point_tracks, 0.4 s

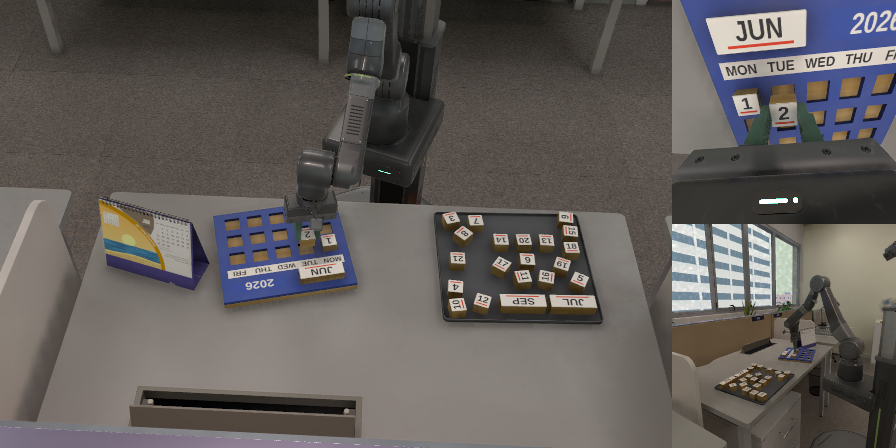R -65 22 1814, -10 61 78, -98 10 -20, 32. Base. Camera 1448, 1 -66 -75
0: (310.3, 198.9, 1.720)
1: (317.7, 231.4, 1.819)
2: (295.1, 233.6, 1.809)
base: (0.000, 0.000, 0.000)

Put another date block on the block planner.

0: (309.3, 199.7, 1.720)
1: (309.8, 232.8, 1.816)
2: (301.2, 233.6, 1.812)
